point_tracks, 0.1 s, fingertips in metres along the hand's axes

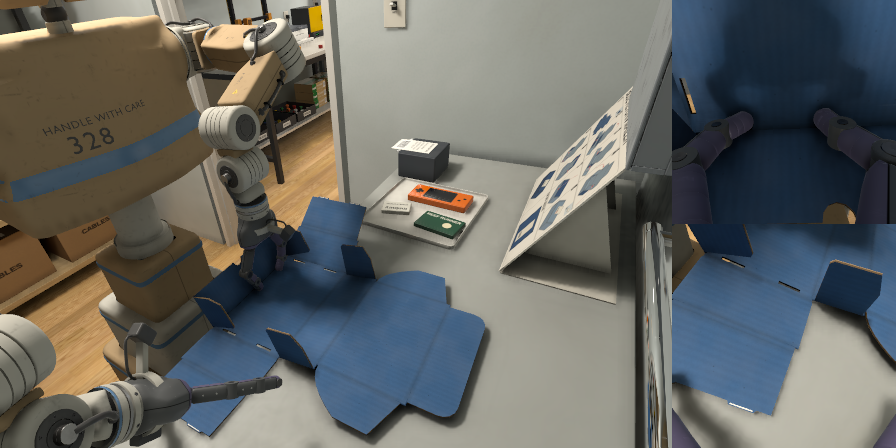R -169 216 547, 37 14 92, 93 -12 -35, 126, tips 0 -102 126, 0 102 129. L -136 102 796, 9 83 54, -50 51 -70, 48, tips 0 32 146, 0 -32 146. Base. Camera 525, -8 -83 -54
0: (144.0, 401.8, 0.437)
1: (172.9, 377.2, 0.573)
2: (259.2, 378.8, 0.522)
3 thumb: (0.000, -0.102, 0.126)
4 index: (0.000, 0.102, 0.129)
10: (255.7, 224.0, 0.730)
11: (257.0, 283.7, 0.772)
12: (277.8, 263.6, 0.819)
13 thumb: (0.000, 0.032, 0.146)
14 index: (0.000, -0.032, 0.146)
base: (0.000, 0.000, 0.000)

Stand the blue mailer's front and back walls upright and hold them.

0: (154.7, 404.0, 0.448)
1: (177.0, 369.1, 0.585)
2: (263.2, 389.6, 0.536)
3 thumb: (0.000, -0.102, 0.127)
4 index: (0.000, 0.103, 0.128)
10: (256.2, 225.3, 0.732)
11: (257.3, 284.9, 0.774)
12: (278.3, 264.6, 0.821)
14 index: (0.000, -0.033, 0.146)
